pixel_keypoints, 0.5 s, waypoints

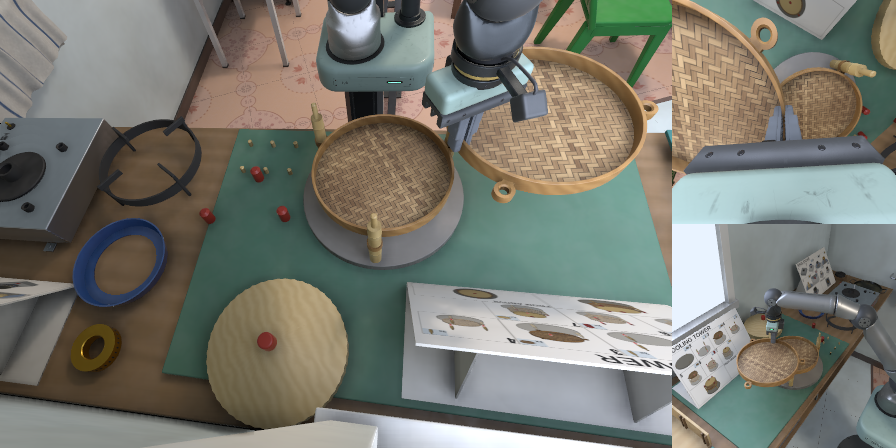R 174 -118 513, 11 45 89, -92 38 -8, 3. Camera 668, -11 -46 -88

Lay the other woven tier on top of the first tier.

R498287473513385481502397477
